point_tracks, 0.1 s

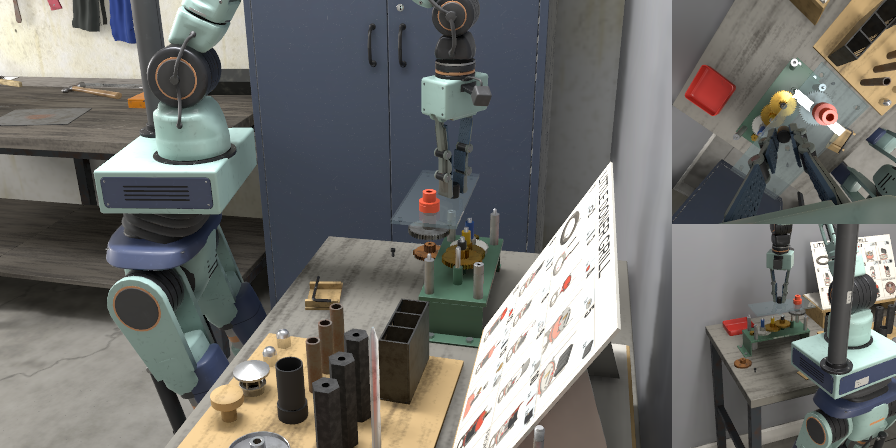R 198 -71 1304, 4 92 39, -80 27 -54, 21. Base. Camera 672, -5 -92 -38
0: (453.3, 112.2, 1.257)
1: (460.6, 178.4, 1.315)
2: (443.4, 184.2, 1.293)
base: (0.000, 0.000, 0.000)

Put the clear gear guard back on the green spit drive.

0: (474.3, 113.9, 1.249)
1: (476.6, 182.2, 1.300)
2: (468.3, 185.0, 1.289)
